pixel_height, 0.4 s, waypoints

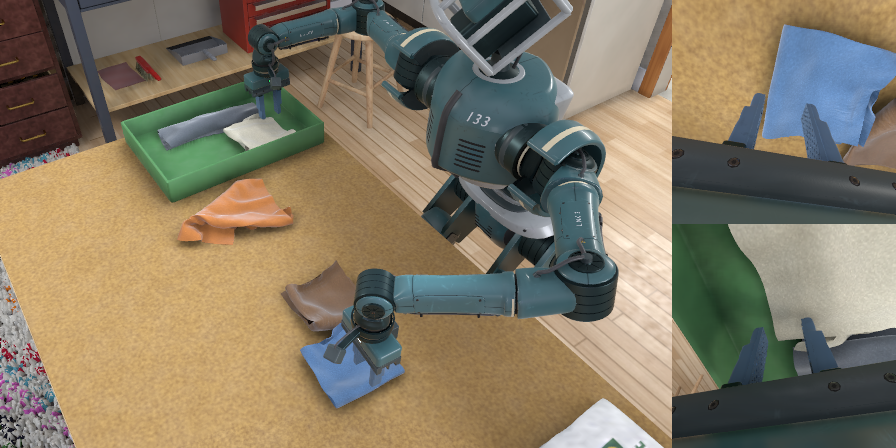R -173 950 1446, 1 100 0, -82 1 -57, 37. L 61 938 625, -2 100 3, -51 -4 86, 40. Base. Camera 999, 0 69 73, 100 -1 0

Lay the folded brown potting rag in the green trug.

R261098119500500500509 L366367061 B500500500
